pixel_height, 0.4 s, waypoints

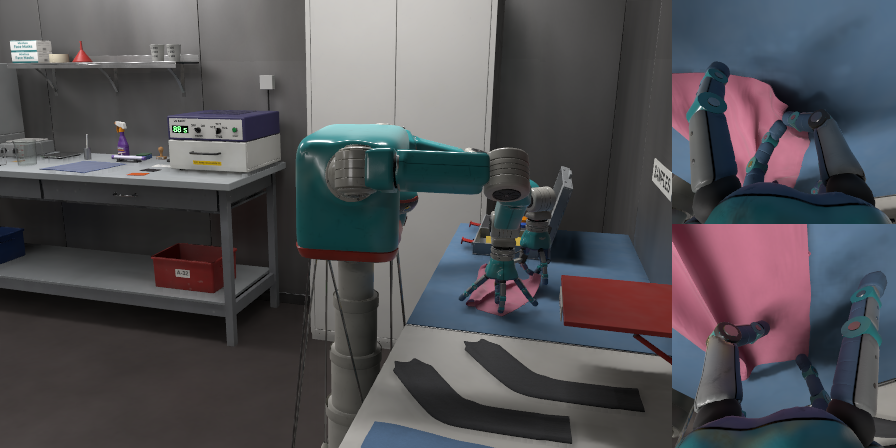R 420 610 1523, 0 100 0, -12 0 -99, 46, tips 0 -30 123, 90 0 114, 0 29 123, -96 0 108. L 559 583 1694, 0 100 0, 99 0 12, 0, tips 0 7 121, 75 0 122, 0 -5 120, -76 0 121. Base. Camera 628, 0 25 97, 100 1 0

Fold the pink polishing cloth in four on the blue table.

R498306009500500500499t500502500i505500496m500498500r500500500 Lt500492495i500500500m500512492r499500500 B500500500
